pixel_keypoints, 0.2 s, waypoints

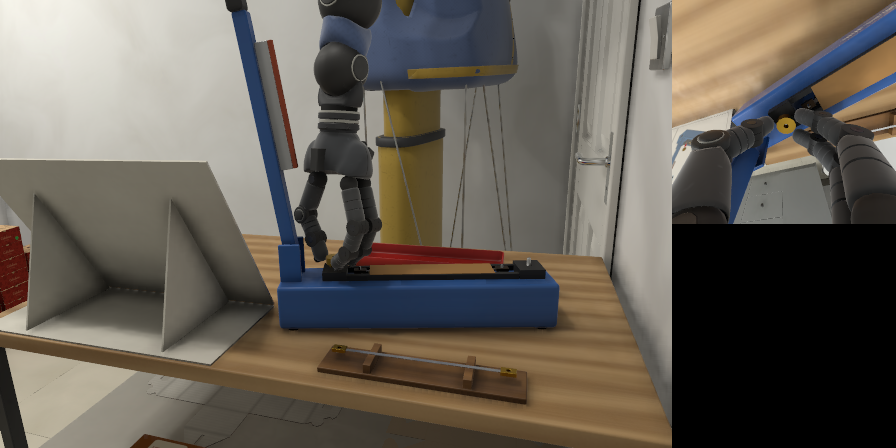R -4 41 778, -4 98 17, 75 15 -64, 25, tips 0 -25 176, 15 23 178, -15 23 178. Base. Camera 356, -4 -96 -27

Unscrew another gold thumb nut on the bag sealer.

R503420495490534503504544497t500501500i500499500m500499500 B500500500
